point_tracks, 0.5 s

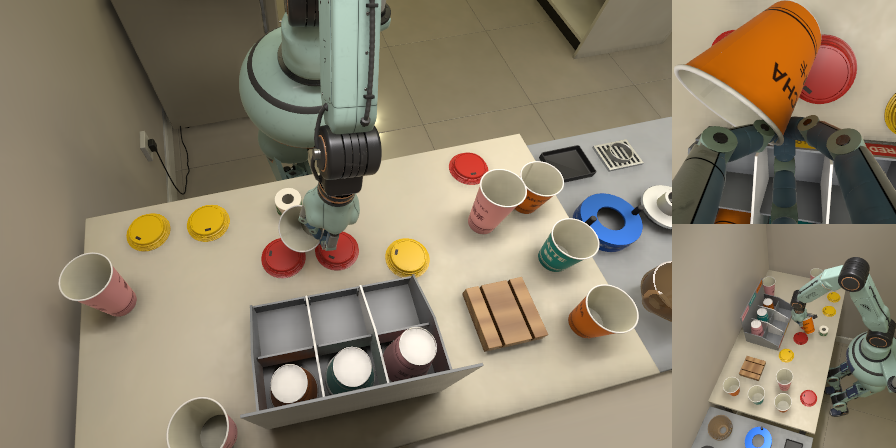R -24 21 787, -16 48 86, 94 35 -2, 0, tips 0 -8 147, 5 4 147, -6 4 146. Base. Camera 823, 0 -48 -88
0: (332.0, 200.6, 0.683)
1: (317.2, 232.3, 0.787)
2: (327.2, 236.1, 0.787)
3: (0.000, -0.008, 0.147)
4: (0.005, 0.004, 0.147)
5: (-0.006, 0.004, 0.146)
base: (0.000, 0.000, 0.000)

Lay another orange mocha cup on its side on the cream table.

0: (357.7, 206.4, 0.706)
1: (353.9, 220.6, 0.824)
2: (363.0, 225.2, 0.821)
3: (0.000, 0.002, 0.142)
4: (-0.007, -0.005, 0.139)
5: (0.005, -0.003, 0.139)
